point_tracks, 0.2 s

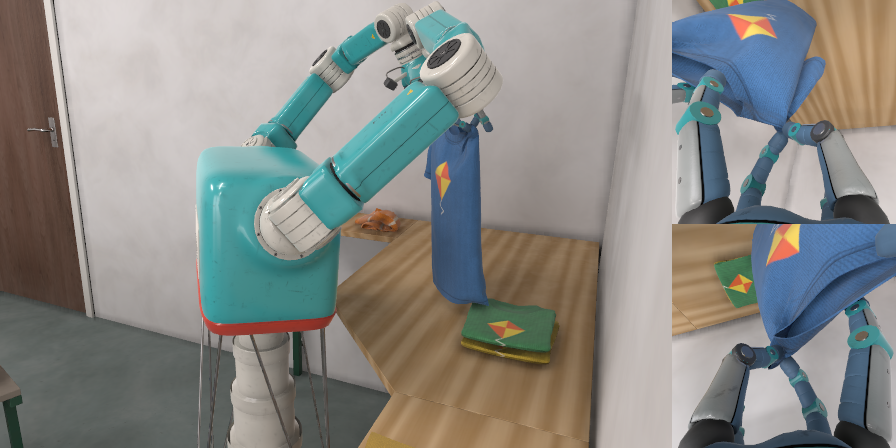R 275 -201 1117, 46 84 29, 87 -50 4, 0, tips 0 -9 122, 76 0 121, 0 4 119, -75 0 122. L 230 -263 1272, 47 84 27, -87 40 28, 0, tips 0 8 121, 75 0 122, 0 -4 119, -83 0 119. Base. Camera 564, 0 -96 -28
0: (446.9, 69.2, 1.081)
1: (466.6, 126.0, 1.116)
2: (475.1, 121.2, 1.117)
3: (0.000, -0.009, 0.122)
4: (0.076, 0.000, 0.121)
5: (0.000, 0.004, 0.119)
6: (-0.075, 0.000, 0.122)
10: (412.2, 61.0, 1.239)
11: (430.5, 110.9, 1.274)
12: (438.6, 106.9, 1.269)
13: (0.000, 0.008, 0.121)
14: (0.075, 0.000, 0.122)
15: (0.000, -0.004, 0.119)
16: (-0.083, 0.000, 0.119)
base: (0.000, 0.000, 0.000)

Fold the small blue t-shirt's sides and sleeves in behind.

0: (446.9, 69.2, 1.081)
1: (466.6, 126.0, 1.116)
2: (475.1, 121.1, 1.117)
3: (0.000, 0.014, 0.104)
4: (0.075, 0.000, 0.122)
5: (0.000, -0.023, 0.095)
6: (-0.076, 0.000, 0.122)
10: (412.2, 60.9, 1.239)
11: (430.5, 110.8, 1.274)
12: (438.5, 106.9, 1.269)
13: (0.000, -0.014, 0.105)
15: (0.000, 0.023, 0.095)
16: (-0.085, 0.000, 0.117)
